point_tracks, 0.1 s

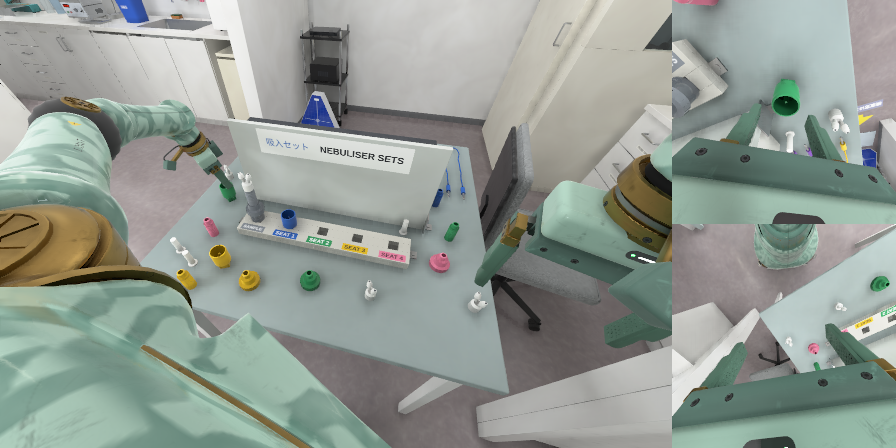R 216 79 259, 0 67 75, -85 -40 35, 110. L -349 -141 786, 21 53 82, -59 -60 54, 62. Base. Head 39 48. Camera 576, 0 -67 -74
0: (657.1, 221.4, 0.170)
1: (625.4, 335.0, 0.236)
2: (479.4, 270.6, 0.282)
10: (197.3, 147.7, 0.687)
11: (218.2, 171.1, 0.808)
12: (227.5, 184.4, 0.764)
base: (0.000, 0.000, 0.000)
head: (0.676, 0.839)

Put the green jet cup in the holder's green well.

0: (657.3, 221.5, 0.170)
1: (625.5, 335.1, 0.236)
2: (479.4, 270.7, 0.282)
10: (197.2, 147.9, 0.687)
11: (218.1, 171.2, 0.808)
12: (227.3, 184.6, 0.764)
